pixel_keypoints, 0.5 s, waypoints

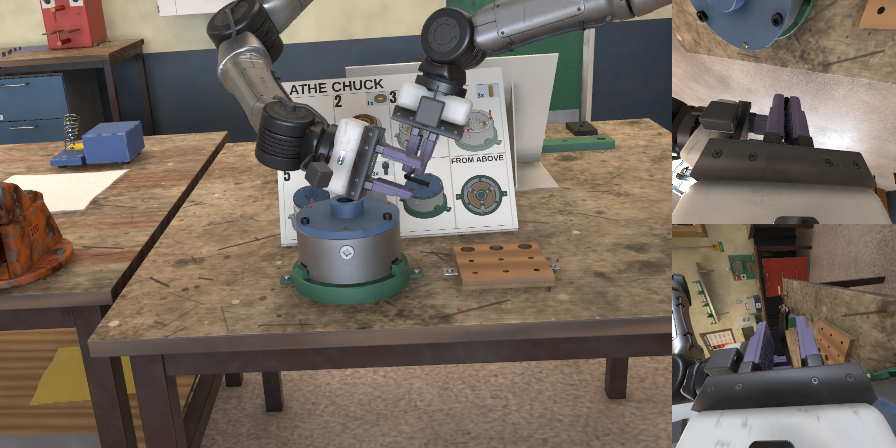R 94 -61 983, 93 32 -16, -28 93 22, 30. L 108 -81 1042, -29 93 22, 93 33 -16, 6. Base. Camera 499, -7 -94 -34

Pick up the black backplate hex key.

R484386500573417503569439496 L605283500592417499564404501 B500500500
